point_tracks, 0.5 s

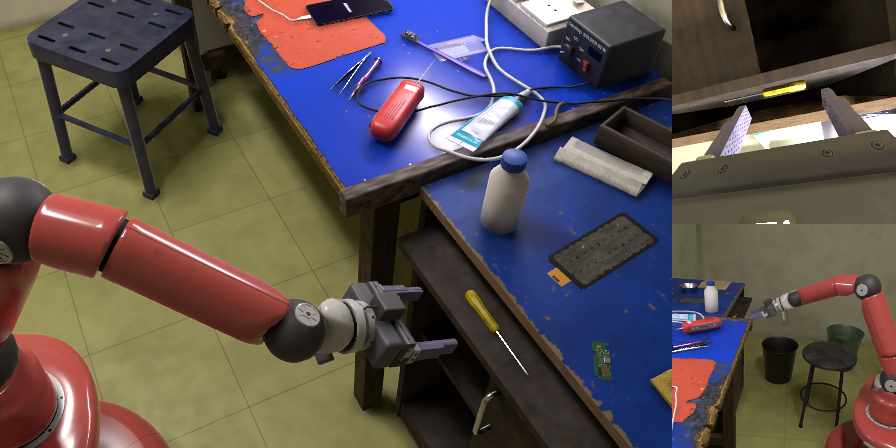R 131 134 994, 81 2 58, -42 -67 61, 86. Camera 1524, 0 -67 -74
0: (360.4, 324.1, 0.925)
1: (448.0, 348.1, 0.962)
2: (410.1, 290.9, 1.027)

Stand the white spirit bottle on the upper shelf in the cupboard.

0: (362.0, 237.6, 0.898)
1: (455.0, 267.3, 0.929)
2: (414.7, 209.8, 0.999)
